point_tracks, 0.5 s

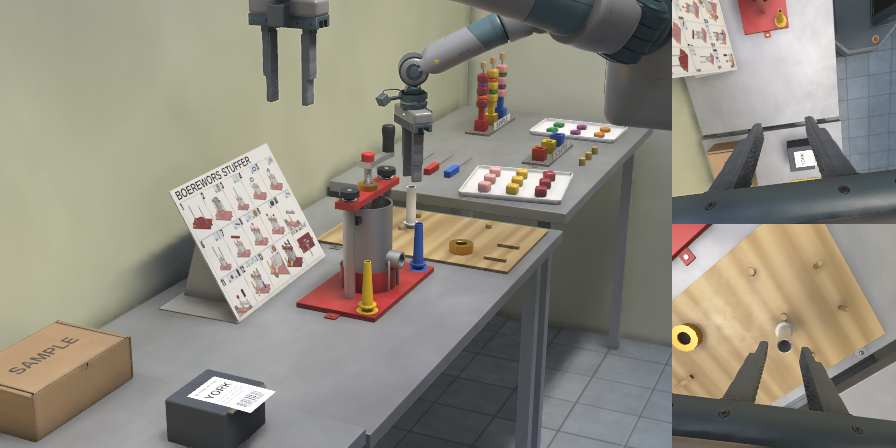R 186 -122 2673, 1 95 33, -33 -30 90, 43. L -78 -217 1854, 0 95 33, 89 15 -43, 57. Camera 884, 0 -95 -32
0: (411.8, 125.1, 2.634)
1: (416.3, 176.5, 2.645)
2: (406.2, 169.6, 2.702)
10: (287.9, 23.5, 1.815)
11: (309.1, 96.9, 1.838)
12: (269.6, 92.7, 1.871)

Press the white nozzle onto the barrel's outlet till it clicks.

0: (411.2, 146.9, 2.652)
1: (415.5, 197.9, 2.662)
2: (405.3, 190.6, 2.719)
10: (287.9, 23.5, 1.815)
11: (309.1, 96.9, 1.838)
12: (269.6, 92.6, 1.871)
